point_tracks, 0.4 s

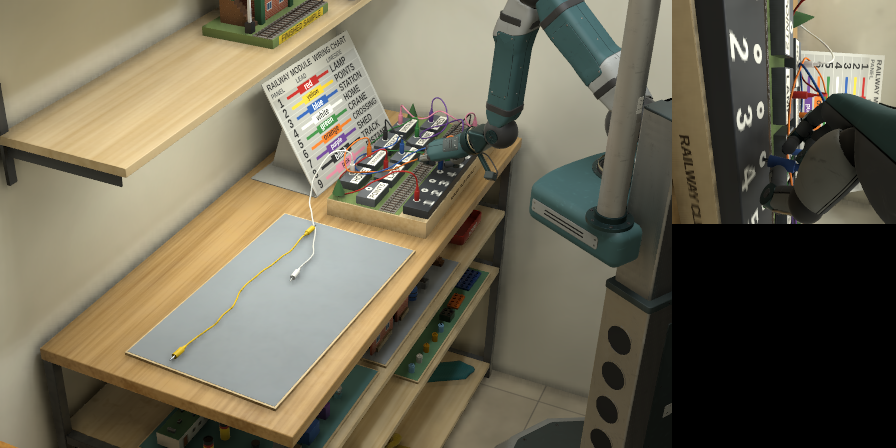R 248 -143 2542, -2 28 96, -100 -9 1, 8, tips 18 30 106, 18 63 108, 7 43 74. Base. Camera 2102, 0 -85 -52
0: (444.0, 146.0, 2.427)
1: (444.1, 164.0, 2.542)
2: (432.4, 162.9, 2.543)
3: (0.018, 0.030, 0.106)
4: (0.018, 0.063, 0.108)
5: (0.007, 0.043, 0.074)
base: (0.000, 0.000, 0.000)

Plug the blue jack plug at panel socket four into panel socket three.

0: (444.0, 145.6, 2.429)
1: (442.8, 163.6, 2.544)
2: (433.8, 162.7, 2.544)
3: (0.018, 0.035, 0.106)
4: (0.019, 0.058, 0.108)
5: (0.006, 0.044, 0.074)
